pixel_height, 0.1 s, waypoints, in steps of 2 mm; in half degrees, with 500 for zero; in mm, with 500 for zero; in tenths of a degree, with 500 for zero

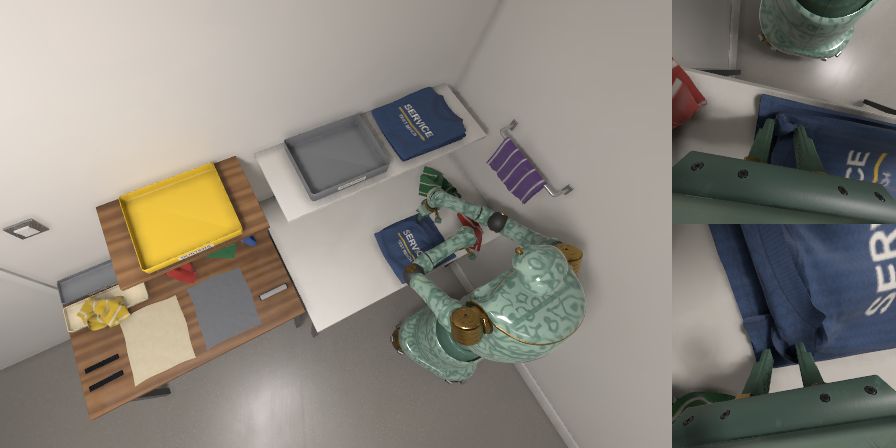R 559 1571 732, -1 100 0, -89 -1 -46, 32. L 662 1569 542, 0 100 0, -89 0 -46, 28. Base. Camera 2344, 7 92 39, 100 -7 0

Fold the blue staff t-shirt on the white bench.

R423215386500500501495 L448251387500500501497 B500500500
